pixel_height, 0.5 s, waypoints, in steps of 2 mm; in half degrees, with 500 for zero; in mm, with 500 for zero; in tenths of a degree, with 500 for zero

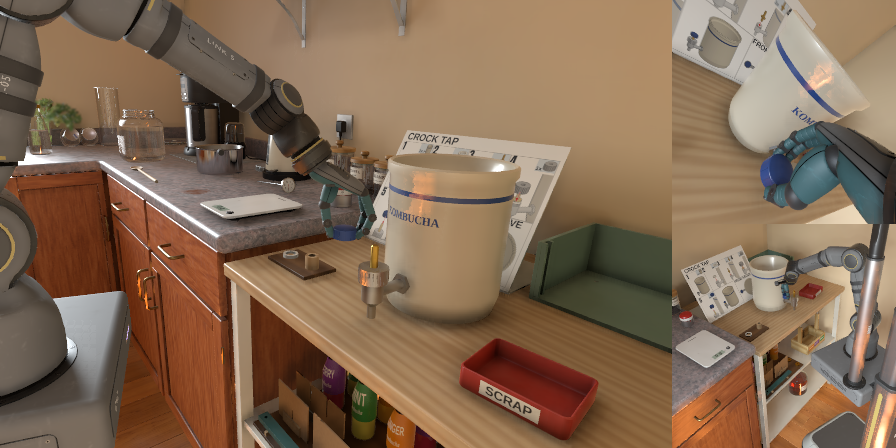R 21 205 655, 0 100 -1, 100 0 -2, 30, tips 9 17 104, 22 59 106, 6 60 105. Base. Camera 1203, 1 28 96, 100 -3 0

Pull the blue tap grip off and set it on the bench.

R332284446501520500485t505516497i498492498m499492498 B500500500
